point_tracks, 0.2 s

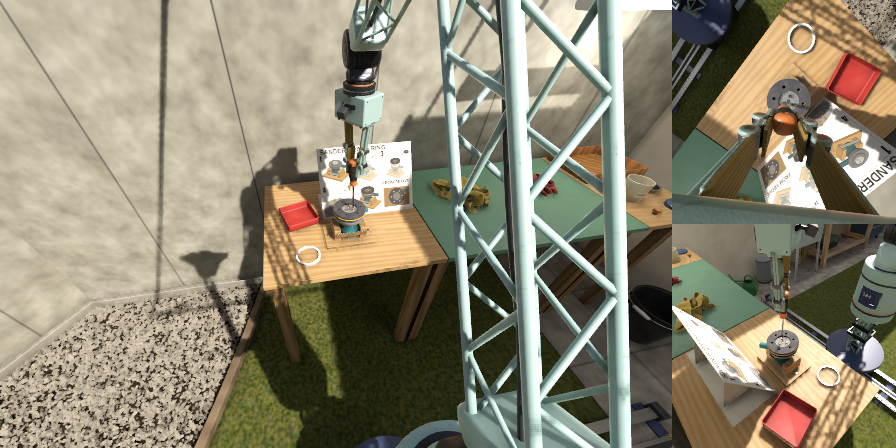R 64 -189 894, 0 74 67, -69 -49 54, 31. Base. Camera 778, 0 -74 -67
0: (355.8, 132.2, 0.814)
1: (359.6, 169.6, 0.881)
2: (348.6, 164.0, 0.908)
base: (0.000, 0.000, 0.000)

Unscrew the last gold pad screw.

0: (355.7, 132.2, 0.814)
1: (356.8, 169.8, 0.880)
2: (351.2, 163.9, 0.909)
